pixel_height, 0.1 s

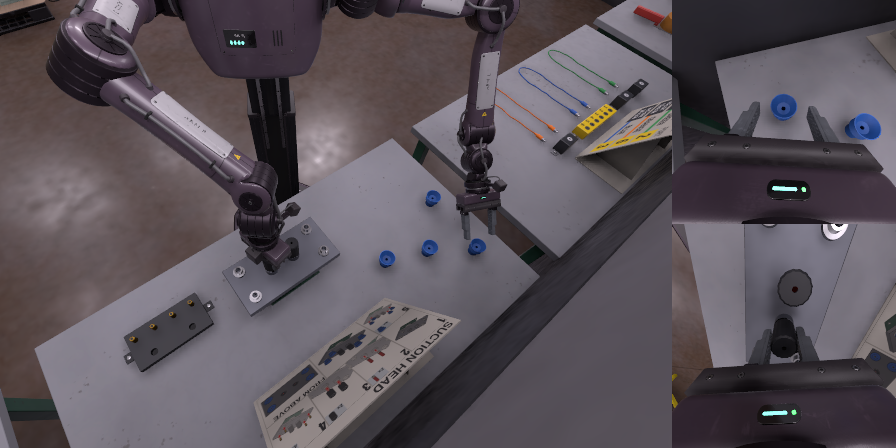R -113 786 321, 0 100 0, 79 0 -62, 33. L 470 851 448, 18 65 -74, -97 0 -23, 68. Base. Camera 923, 6 88 48, 100 -6 0

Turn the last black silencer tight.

R269260136500553499495 L478232072 B500500500
